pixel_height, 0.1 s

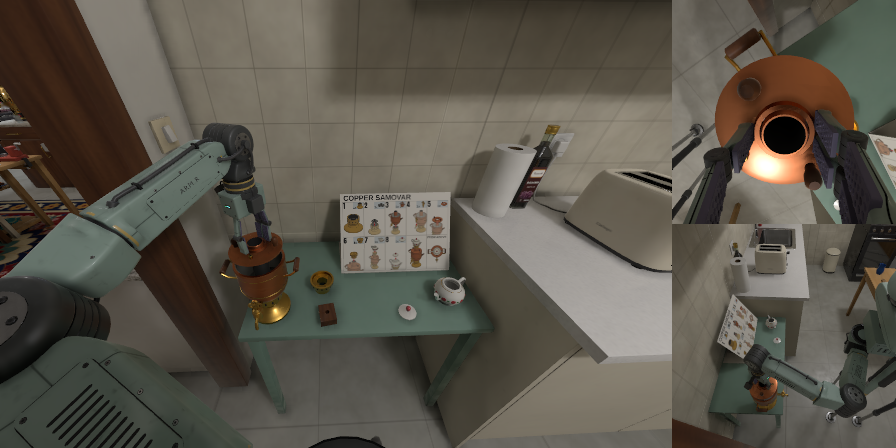R -212 364 454, -1 100 0, 50 1 87, 56. Base. Camera 648, 0 57 82, 100 0 0

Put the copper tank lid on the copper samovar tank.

R254241279500500500485 B500500500
